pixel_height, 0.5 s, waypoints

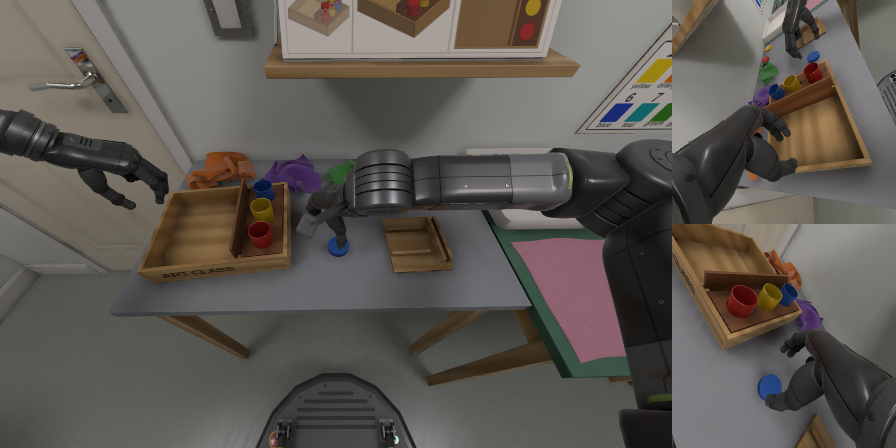R -16 395 293, 0 100 0, -59 0 81, 72, tips 15 3 125, 24 90 126, 7 90 125, -10 40 66, -22 40 59. L -372 328 316, 0 100 0, -91 0 -42, 35, tips 15 -22 124, 24 -71 125, 6 -72 125, -10 -40 66, -22 -39 59. Base. Head 0 42. Camera 469, 0 79 62, 100 0 0

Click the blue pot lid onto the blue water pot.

R336239035500502500499t500500500i500500500m500500500r500500500l500500500 L143199142500500500501t500501500r500500500l500500500 B500500500
